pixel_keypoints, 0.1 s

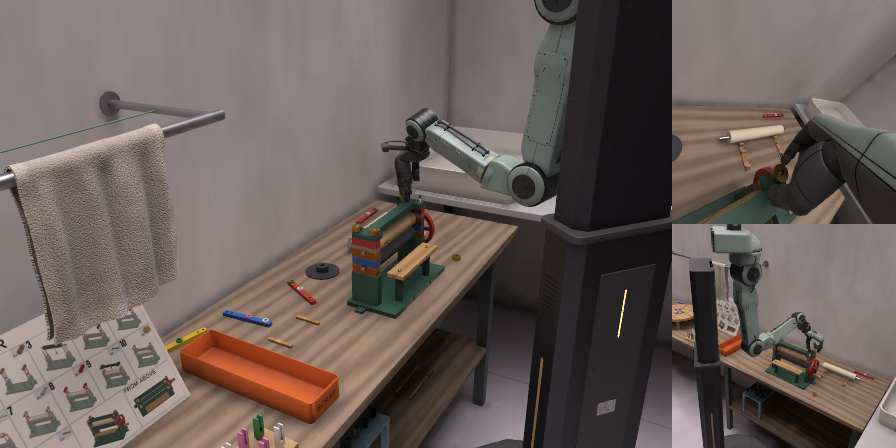R 200 -93 1828, 3 92 39, -10 -39 92, 21, tips 19 28 149, 20 84 150, 8 52 89, -14 48 79. Base. Camera 866, -3 -92 -39

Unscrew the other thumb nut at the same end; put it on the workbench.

R568393495567456495567449496t500500500i500500500m500500501r500500500 B500500500
